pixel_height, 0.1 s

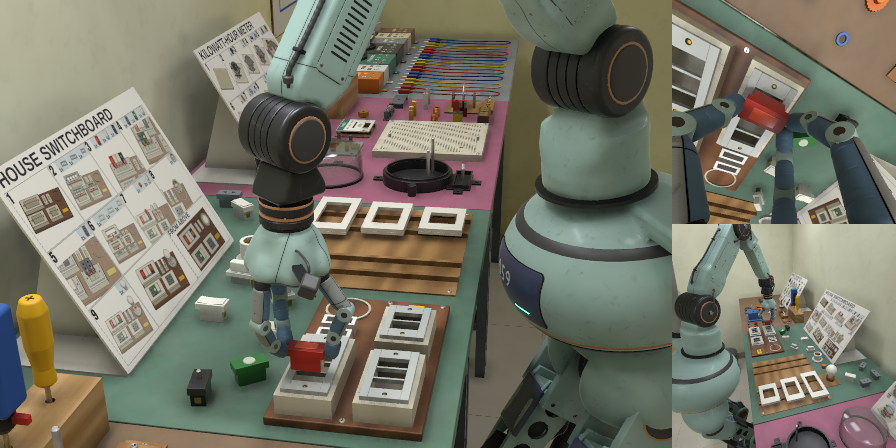R -70 524 894, -3 100 0, -98 -3 22, 31, tips 0 -49 146, 8 6 146, -9 6 147. Base. Camera 611, -1 39 92, 100 3 0

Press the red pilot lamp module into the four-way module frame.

R288342086500500499485t500511499i500494499m500493498 B500500500
